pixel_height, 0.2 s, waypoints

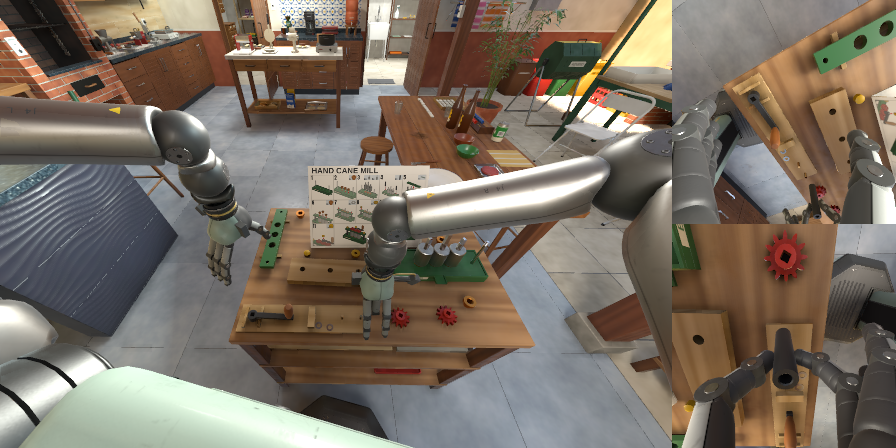R 92 569 267, -1 100 1, 5 1 -100, 15, tips 0 -17 144, 23 82 144, 0 16 145, -23 86 142. L -228 458 337, 1 100 0, 54 -1 84, 126, tips 0 76 145, 23 -74 147, 0 -74 147, -23 -74 147. Base. Camera 680, 0 72 69, 100 0 0

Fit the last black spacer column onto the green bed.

R403279147500500500486t500513495i500497500m500480492r500495502 L244253222500501500500 B500500500
